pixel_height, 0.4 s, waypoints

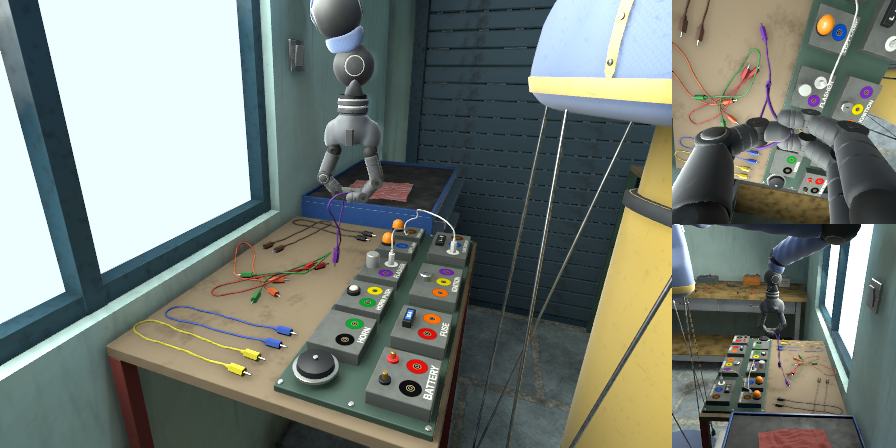R 34 255 804, 0 100 0, 98 0 -18, 0, tips 0 -5 155, 15 1 158, -15 2 158. Base. Camera 453, 0 36 93, 100 -1 0

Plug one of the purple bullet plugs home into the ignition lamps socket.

R357187215500507500501t500515490i500486492m500487491 B500500500
